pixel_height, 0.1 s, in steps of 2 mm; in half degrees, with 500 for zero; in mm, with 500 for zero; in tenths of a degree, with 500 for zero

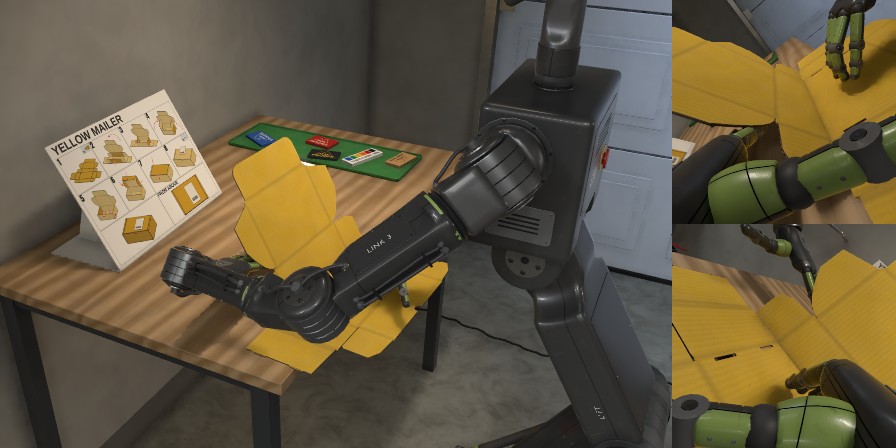R 82 836 1246, -22 97 2, -97 -22 2, 96, tips 111 -6 69, 21 107 124, 4 111 124, -13 109 121, -29 104 102. L -173 825 1176, 13 97 21, -37 25 -89, 96, tips 122 -2 32, 27 -142 99, 4 -153 102, -18 -145 97, -39 -125 84. Base. Camera 1655, 1 48 88, 100 -1 0

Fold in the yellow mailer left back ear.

R371281415501485491499t419491553i500500500m500497500r500498500l501500500 L238306414498501499500t501501500i500497496m500500500r500500500l500500500 B500500500
